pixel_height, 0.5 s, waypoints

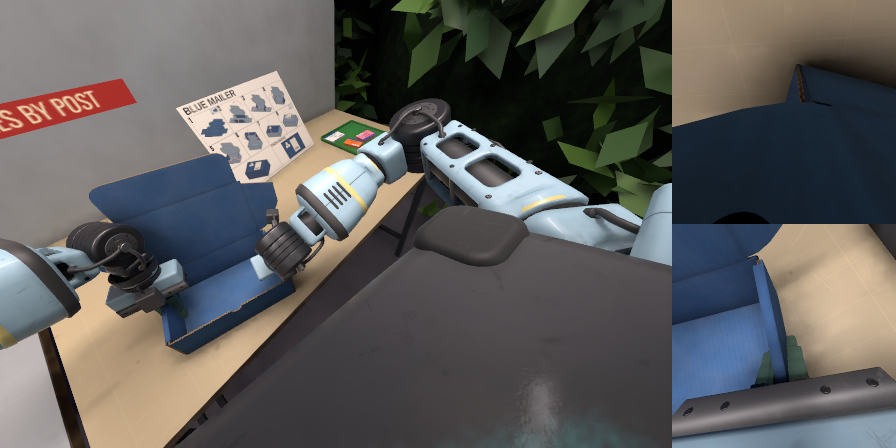R -144 484 305, -27 87 42, 84 0 54, 10. L -343 492 180, 11 98 -18, 83 0 56, 9. Base. Head -40 48. Camera 509, 0 74 67, 100 0 0

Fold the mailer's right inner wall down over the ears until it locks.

R280267002501499501499 L178315012499500500491 B500500500 E500500
